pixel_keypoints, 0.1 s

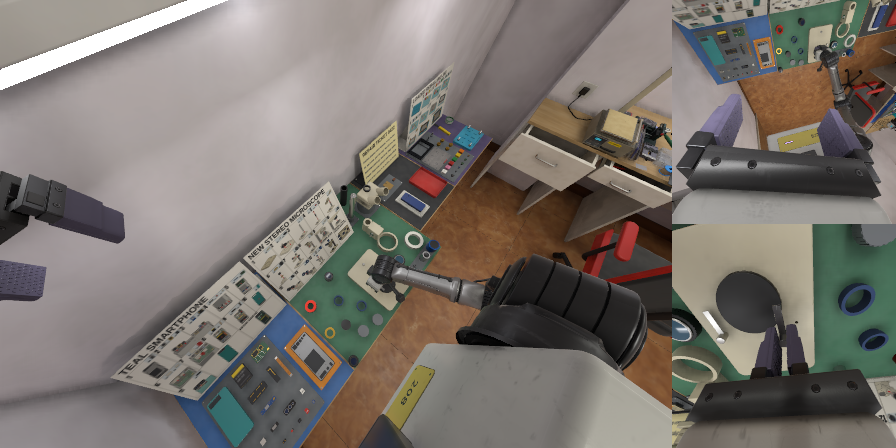R 162 233 896, 1 48 87, -66 66 -36, 10. L -277 30 230, 27 39 88, 82 -57 0, 94. Base. Camera 971, 0 -46 -89

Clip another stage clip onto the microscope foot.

R541578501537587500535593505 L072453501 B500500500
